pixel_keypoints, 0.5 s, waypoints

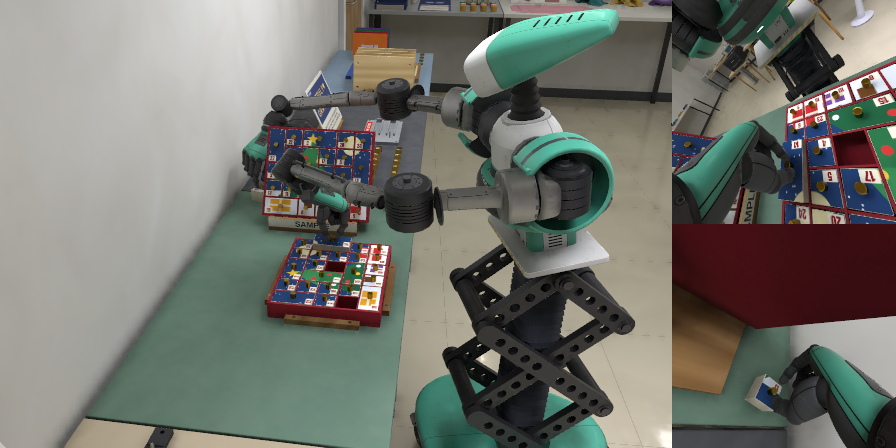R -222 -130 1897, -15 84 53, -47 41 -78, 10, tips 15 29 124, 15 64 126, 6 44 74, -9 41 66, -21 39 59. L -9 27 1580, -3 84 54, -96 13 -26, 1, tips 15 -36 125, 16 -58 126, 7 -44 68, -10 -41 60, -22 -41 54. Base. Camera 826, 0 -89 -46

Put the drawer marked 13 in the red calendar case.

R427382503426435501422439504t500500500i500500500m500500500r500500500l500500500 L495456510492521506498520505t501493498i501506498m500500500r500500500l500500500 B500500500
